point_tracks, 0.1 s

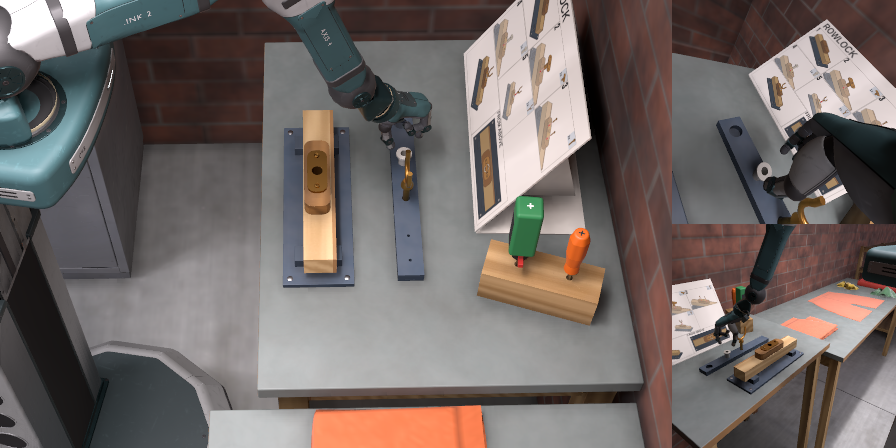R 121 -151 1953, 0 57 82, 90 -35 25, 25, tips 15 19 124, 15 75 125, 6 44 74. Camera 1603, 0 -57 -82
0: (407.8, 90.4, 1.854)
1: (392.7, 140.8, 1.947)
2: (415.5, 132.2, 1.958)
3: (0.015, 0.019, 0.124)
4: (0.015, 0.075, 0.125)
5: (0.006, 0.044, 0.074)

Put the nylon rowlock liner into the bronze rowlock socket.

0: (408.0, 92.0, 1.858)
1: (392.9, 142.2, 1.951)
2: (415.7, 133.6, 1.962)
3: (0.014, 0.019, 0.124)
